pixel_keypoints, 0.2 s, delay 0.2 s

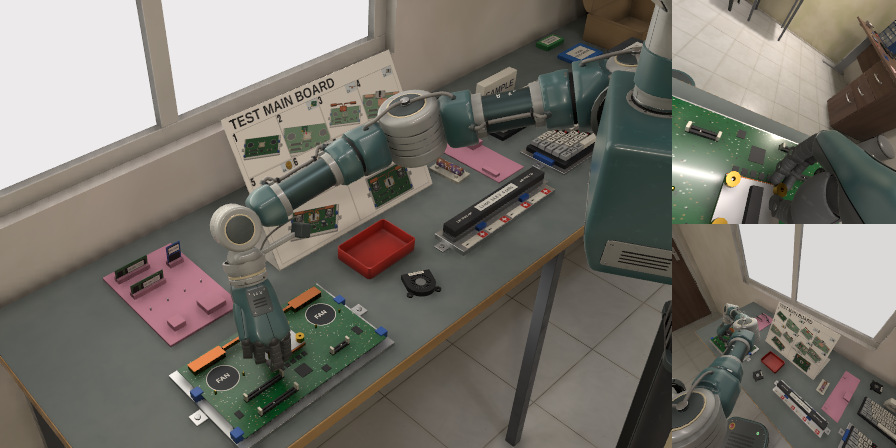R -102 208 1264, -4 72 69, 42 64 -64, 10, tips 15 34 124, 24 57 125, 7 59 125, -10 41 66, -21 39 59. Base. Camera 1802, 0 -78 -63

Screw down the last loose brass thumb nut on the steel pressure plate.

R429617500438683497433698502t502510497i499497498m499495498r500500496l501500497 B500500500
